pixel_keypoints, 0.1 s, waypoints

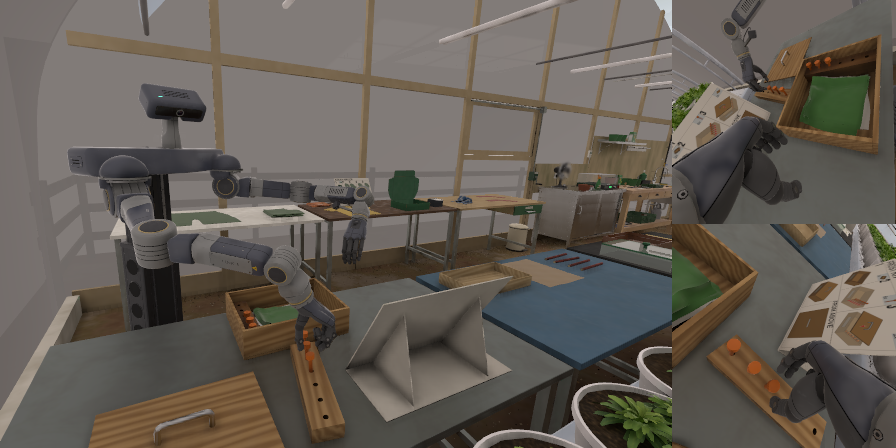R -62 298 825, -19 97 15, 88 10 47, 35, tips 15 22 124, 24 71 125, 6 72 125, -10 40 66, -22 39 60. L 50 120 1211, -4 97 23, 30 -21 93, 58, tips 15 -10 124, 21 -83 125, 4 -84 125, -13 -84 122, -28 -85 109. Base. Camera 589, 3 -97 -23

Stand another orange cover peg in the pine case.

R483613500466682501483681497t500500500i500501500m500500500r500500500l500500500 L514500500515542504510554496t500500500i500500500m500500500r500500501l500500500 B500500500
